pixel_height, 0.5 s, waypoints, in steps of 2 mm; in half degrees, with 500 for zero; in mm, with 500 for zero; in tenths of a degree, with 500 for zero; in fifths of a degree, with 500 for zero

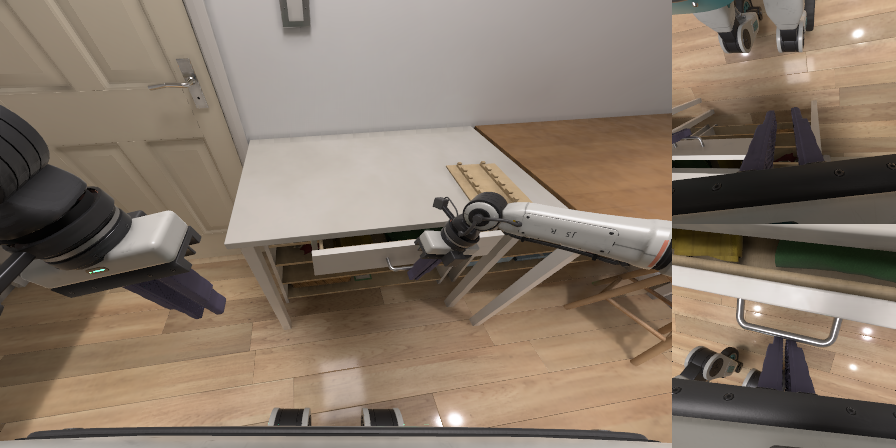R 215 549 308, -26 97 2, 96 25 15, 5. L -191 327 131, 18 98 3, -97 18 -13, 22. Base. Head 0 48. Camera 1259, 0 74 67, 100 0 0

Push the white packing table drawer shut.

R409260356505501500503 L206305466500500500500 B500500500 E502500
